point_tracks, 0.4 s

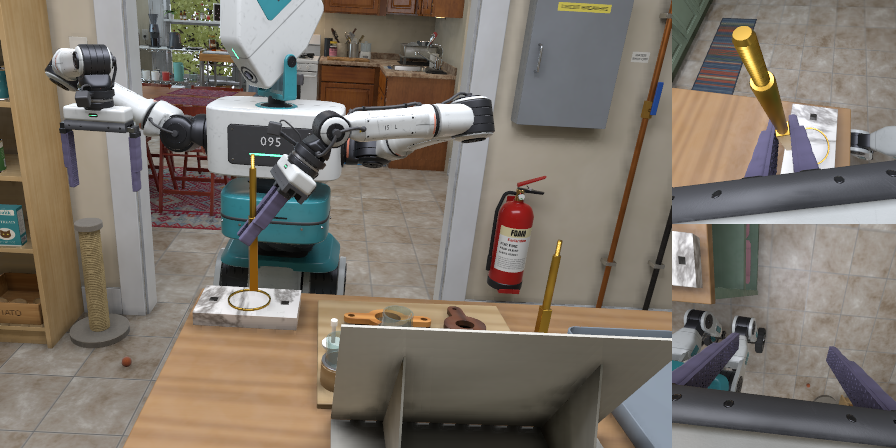R -504 -90 1219, -5 93 36, -100 -7 4, 128. L -171 22 1070, -63 77 11, -27 -35 89, 16. Base. Camera 608, 5 -93 -36
0: (99.0, 127.3, 1.176)
1: (137.6, 184.3, 1.216)
2: (71.2, 179.6, 1.222)
10: (284.4, 185.7, 1.057)
11: (244.5, 230.9, 1.086)
12: (246.9, 237.9, 1.054)
base: (0.000, 0.000, 0.000)

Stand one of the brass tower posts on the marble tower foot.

0: (98.9, 127.3, 1.176)
1: (137.5, 184.3, 1.216)
2: (71.1, 179.6, 1.222)
10: (245.9, 193.0, 1.086)
11: (210.3, 233.8, 1.130)
12: (207.7, 239.1, 1.104)
